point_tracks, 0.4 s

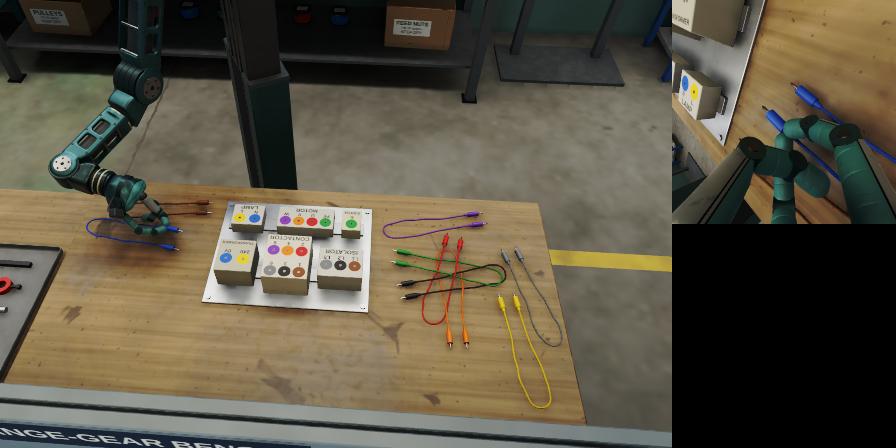R -407 4 1269, 62 61 49, -74 25 62, 15, tips 0 29 104, 8 4 148, -8 5 148. Base. Camera 1866, 0 -63 -77
0: (122.8, 192.4, 1.210)
1: (168.0, 222.8, 1.258)
2: (160.0, 226.5, 1.280)
3: (0.000, 0.029, 0.104)
4: (0.008, 0.004, 0.148)
5: (-0.008, 0.005, 0.148)
base: (0.000, 0.000, 0.000)

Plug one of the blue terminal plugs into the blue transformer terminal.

0: (122.0, 190.1, 1.199)
1: (165.9, 221.5, 1.253)
2: (161.1, 223.7, 1.265)
4: (-0.001, 0.000, 0.143)
5: (0.000, 0.000, 0.143)
